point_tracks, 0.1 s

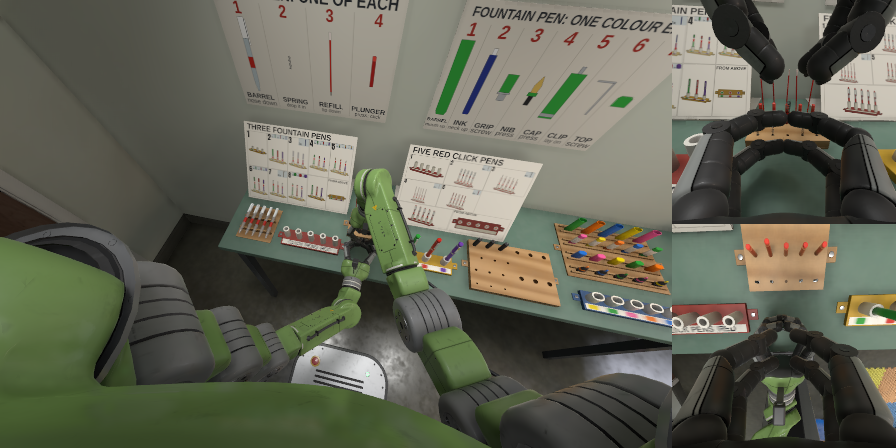R 89 39 817, 0 52 86, 98 18 -11, 12, tips 18 -14 147, 18 14 147, -18 14 147, -18 -14 147. L 91 57 891, 25 -83 50, 97 21 -13, 0, tips 18 10 131, 18 -5 130, -18 -6 132, -18 6 132. Base. Camera 840, 0 -52 -86
0: (366.5, 215.0, 0.714)
1: (357.6, 234.2, 0.819)
2: (367.6, 236.1, 0.815)
3: (0.018, -0.014, 0.147)
4: (0.018, 0.014, 0.147)
5: (-0.018, 0.014, 0.147)
6: (-0.018, -0.014, 0.147)
10: (353.6, 270.7, 0.831)
11: (363.5, 239.8, 0.890)
12: (358.0, 238.6, 0.892)
13: (0.018, 0.010, 0.131)
14: (0.018, -0.005, 0.130)
15: (-0.018, -0.006, 0.132)
16: (-0.018, 0.006, 0.132)
base: (0.000, 0.000, 0.000)

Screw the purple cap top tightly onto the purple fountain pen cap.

0: (366.5, 215.0, 0.714)
1: (351.2, 233.0, 0.821)
2: (374.1, 237.4, 0.813)
3: (0.018, -0.041, 0.152)
4: (0.018, 0.042, 0.152)
5: (-0.018, 0.042, 0.152)
6: (-0.018, -0.042, 0.152)
10: (353.6, 270.7, 0.830)
11: (363.6, 239.9, 0.890)
12: (358.0, 238.6, 0.892)
13: (0.018, 0.008, 0.130)
14: (0.018, -0.002, 0.129)
15: (-0.018, 0.000, 0.129)
16: (-0.018, 0.000, 0.129)
